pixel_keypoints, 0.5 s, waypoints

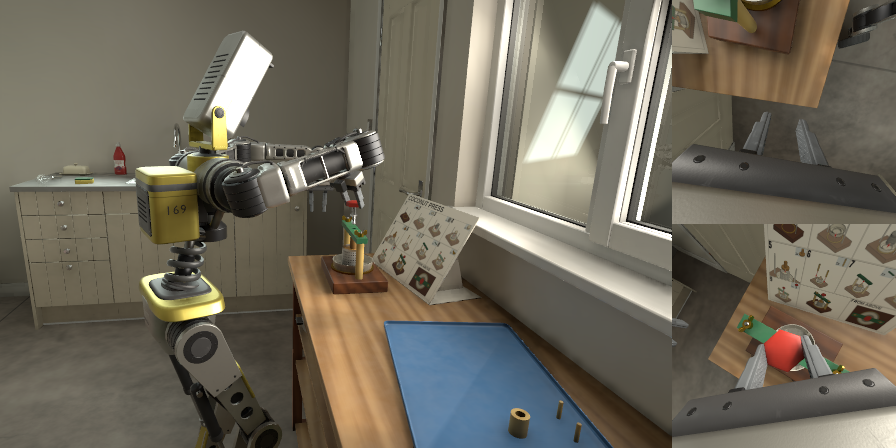R 61 -70 1434, 29 76 59, 78 17 -60, 46. L -70 -59 1652, -2 97 24, -99 1 -13, 36. Base. Camera 546, 3 -97 -24

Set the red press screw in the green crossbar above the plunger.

R508432504510473502524478506 L481429500 B500500500
